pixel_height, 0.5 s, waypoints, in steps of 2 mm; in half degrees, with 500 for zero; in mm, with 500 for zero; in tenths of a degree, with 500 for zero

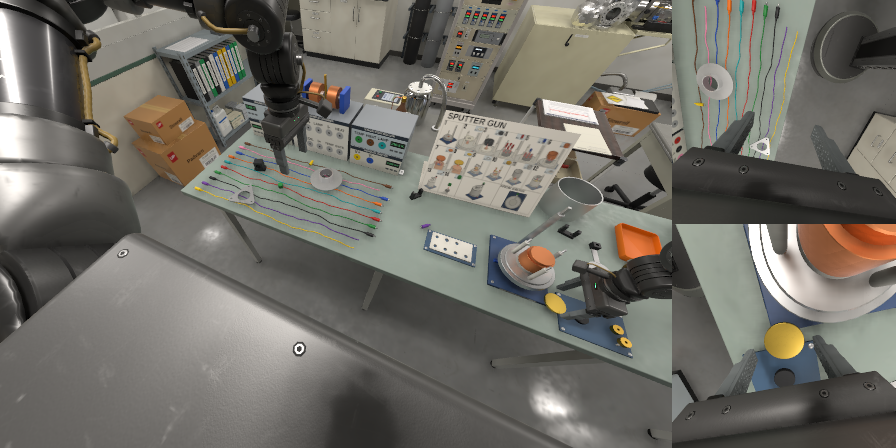R 656 654 180, -9 100 3, 40 1 92, 78. L -104 364 448, 0 100 0, -41 0 -91, 80. Base. Camera 1546, 0 82 57, 100 0 0

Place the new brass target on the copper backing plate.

R557301436501500500500 L293157591
